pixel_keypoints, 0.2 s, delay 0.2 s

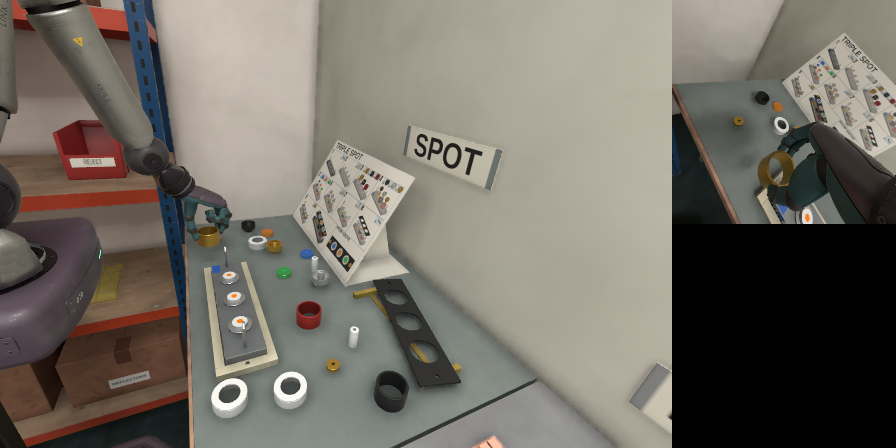R -317 17 771, -8 90 43, 62 -30 73, 45, tips 15 15 125, 24 75 125, 6 75 125, -9 40 60, -21 40 54. Base. Camera 472, 7 -90 -43

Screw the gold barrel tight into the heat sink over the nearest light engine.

R371440379367523391386512385t502523495i498488498m500489497r500501497l500501498 B500500500
